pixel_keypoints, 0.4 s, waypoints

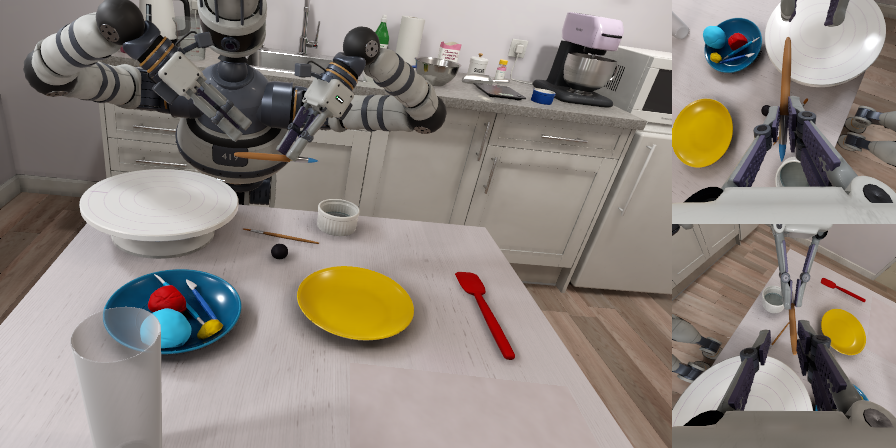R -184 -179 853, 64 58 50, 43 27 -86, 34. L -81 -139 898, -56 83 4, -48 -36 80, 10. Camera 1297, 13 -87 -47

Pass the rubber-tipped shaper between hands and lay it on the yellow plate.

R345281504395352503402357503 L493298510455374510459378515
